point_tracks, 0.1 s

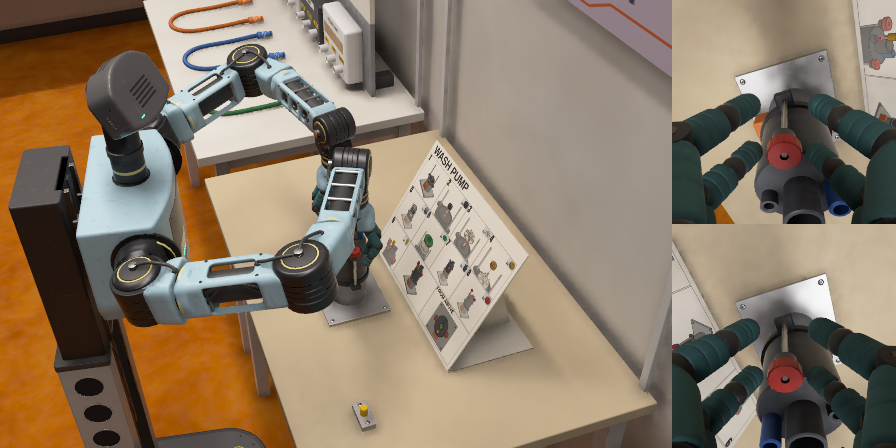R 38 63 1683, 4 78 62, -100 4 1, 29, tips 18 -23 131, 19 23 131, -19 24 131, -19 -23 131. L 5 -21 1791, 4 78 62, 100 -4 -2, 29, tips 19 23 131, 19 -23 131, -19 -23 131, -19 24 131. Base. Camera 1277, -4 -78 -62
0: (352.4, 207.2, 1.608)
1: (366.1, 253.8, 1.682)
2: (341.7, 254.7, 1.683)
3: (0.018, -0.023, 0.131)
4: (0.019, 0.023, 0.131)
5: (-0.019, 0.024, 0.131)
6: (-0.019, -0.023, 0.131)
10: (335.1, 167.7, 1.716)
11: (348.6, 213.0, 1.791)
12: (325.9, 213.8, 1.791)
13: (0.019, 0.023, 0.131)
14: (0.019, -0.023, 0.131)
15: (-0.019, -0.023, 0.131)
16: (-0.019, 0.024, 0.131)
base: (0.000, 0.000, 0.000)

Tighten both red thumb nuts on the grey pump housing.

0: (353.9, 207.4, 1.608)
1: (367.4, 252.0, 1.687)
2: (343.5, 256.3, 1.680)
10: (333.6, 168.0, 1.717)
11: (346.9, 211.8, 1.795)
12: (324.5, 215.6, 1.788)
14: (0.019, -0.022, 0.131)
16: (-0.019, 0.024, 0.132)
